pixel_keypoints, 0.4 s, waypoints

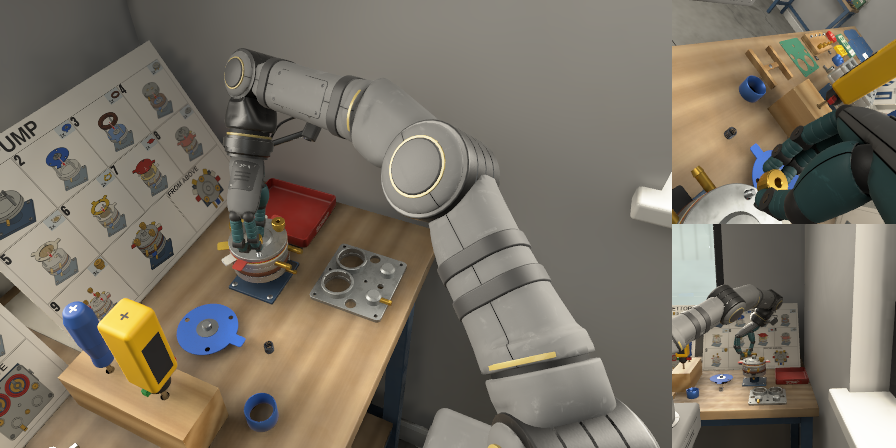R -112 20 728, 3 72 69, -25 67 -70, 12, tips 13 27 104, 20 50 105, 6 52 106. Base. Camera 638, -3 -72 -69

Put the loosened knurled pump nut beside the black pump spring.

R424455460440549458431563471t501513496i499494498m500494497
